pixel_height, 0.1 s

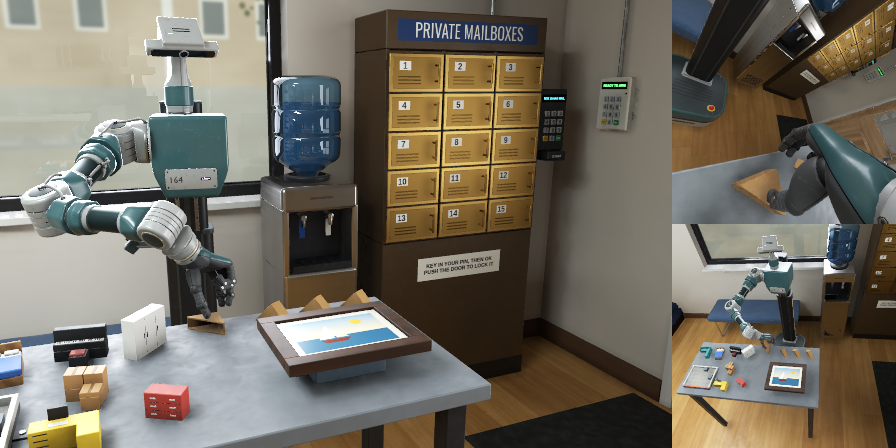R -251 438 1126, 25 96 -10, 36 0 93, 55, tips 13 12 124, 24 82 126, 6 81 125, -10 40 66, -21 39 60. Base. Camera 479, 0 23 97, 100 0 0

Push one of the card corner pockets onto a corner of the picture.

R214308035501500500499t501500500m500500500r500500500l500500500 B500500500
